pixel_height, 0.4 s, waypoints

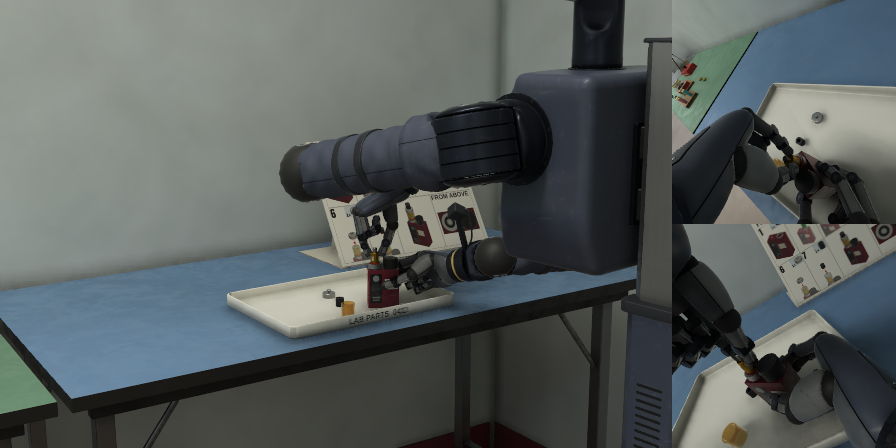R 89 481 1745, -91 42 -2, -2 0 100, 23, tips 15 27 124, 24 65 126, 6 66 125, -10 43 56, -22 42 51. L 66 418 1743, 0 100 1, 99 0 -12, 3, tips 17 -34 124, 19 -59 126, 7 -45 62, -10 -42 56, -22 -42 51. Base. Camera 532, 0 21 98, 100 2 0

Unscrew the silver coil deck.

R386280051500500500485t504531489i497481493m500487494r500499500l501499501 L374249113499492501497t503491497i497509497m500500500r501501501l500500500 B500500499
